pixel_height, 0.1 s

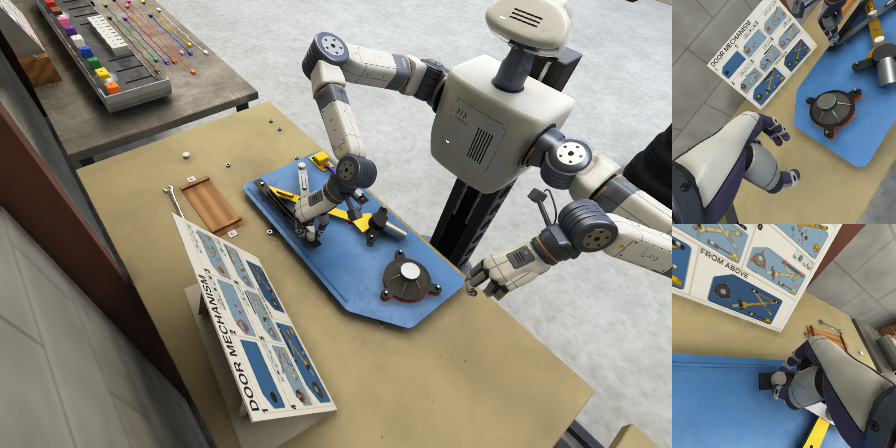R -21 760 589, 1 100 1, -99 1 -14, 8, tips 15 30 125, 15 63 126, 7 44 65, -10 42 58, -21 41 53. L 356 664 395, 0 100 0, 97 0 23, 47, tips 15 -16 124, 24 -78 125, 6 -78 125, -10 -41 66, -21 -39 60. Base. Camera 826, 5 77 63, 100 -6 0

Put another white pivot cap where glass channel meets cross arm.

R310234063500500500492t501507498i501494499m500500500r500501499l500501500 L485284162500500500499t500500500i500500500m500500500r500500500l500500500 B500500500
